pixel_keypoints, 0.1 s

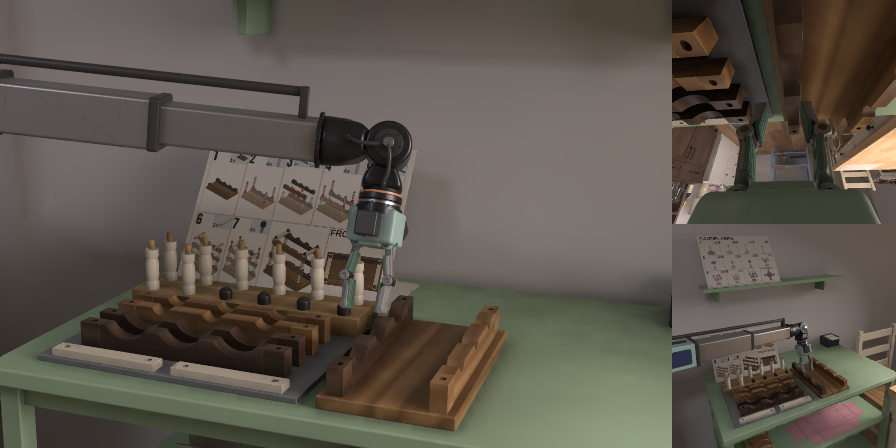R 41 112 1406, -16 98 -10, 92 11 -38, 40. Camera 1336, 1 -97 -23

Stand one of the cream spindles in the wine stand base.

R533454521507568537542578534
